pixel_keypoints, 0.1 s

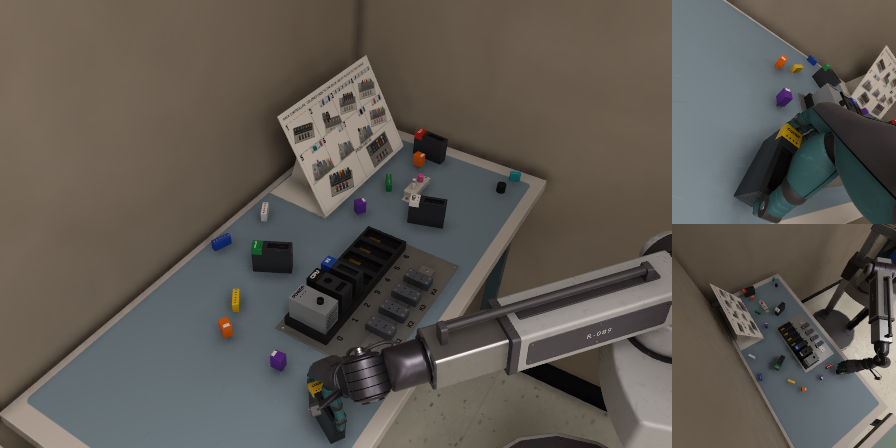R -19 339 1261, -1 76 65, -47 -58 67, 93, tips 15 -9 122, 21 103 119, 4 97 123, -12 97 119, -28 95 101. Base. Camera 1142, 1 -76 -65

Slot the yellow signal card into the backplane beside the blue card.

R489703500501791504477733496t502546498i499477504m500485499r500500500l500500500 B500500500
